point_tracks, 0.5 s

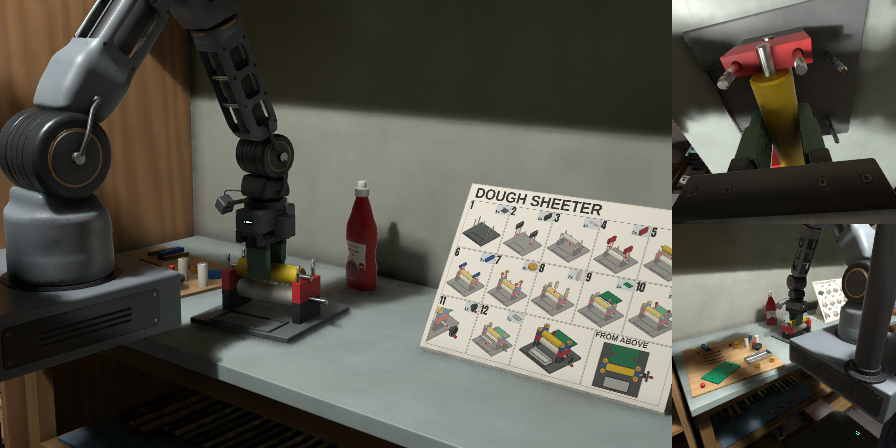R -113 72 1505, 0 98 22, 52 -18 84, 29. Base. Camera 483, 0 -98 -22
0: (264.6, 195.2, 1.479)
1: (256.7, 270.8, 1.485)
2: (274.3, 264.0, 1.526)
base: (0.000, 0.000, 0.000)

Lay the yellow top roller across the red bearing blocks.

0: (264.5, 196.7, 1.480)
1: (254.7, 273.1, 1.480)
2: (276.2, 264.7, 1.531)
